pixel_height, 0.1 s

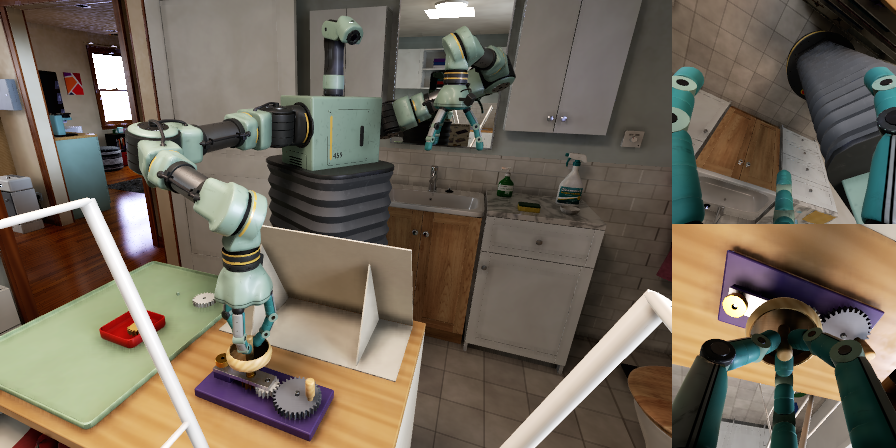R -146 410 520, 1 100 0, 85 -1 -53, 9, tips 0 -12 146, 11 6 147, -11 7 146. L 307 120 992, 0 100 0, -78 0 -63, 142, tips 0 82 147, 71 -41 147, -71 -41 147. Base. Camera 526, 1 34 94, 100 -2 0

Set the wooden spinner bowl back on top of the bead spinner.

R248345106500500501491t500500500i500499500m500499500 L447143405 B500500500
